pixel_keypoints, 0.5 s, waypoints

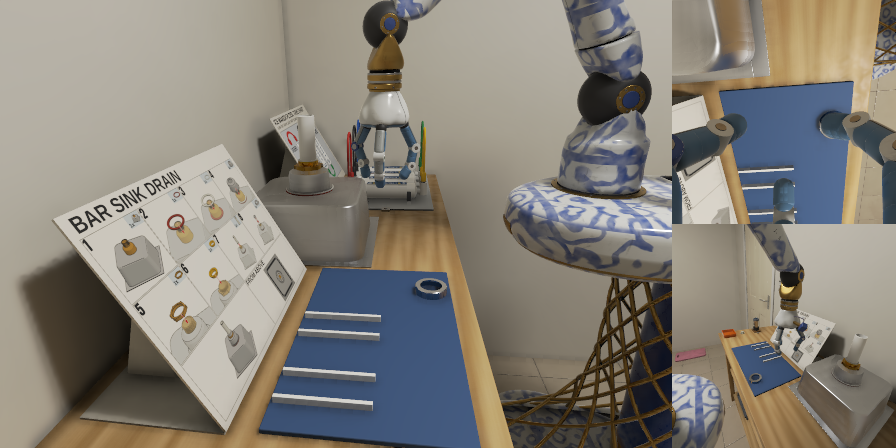R 88 -93 798, 3 94 35, 73 22 -65, 65, tips 0 -40 146, 35 20 147, -35 20 147. Base. Camera 1202, -4 -94 -35

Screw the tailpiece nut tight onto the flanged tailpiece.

R597468448573554455617576446t500499500i500501500m500500499
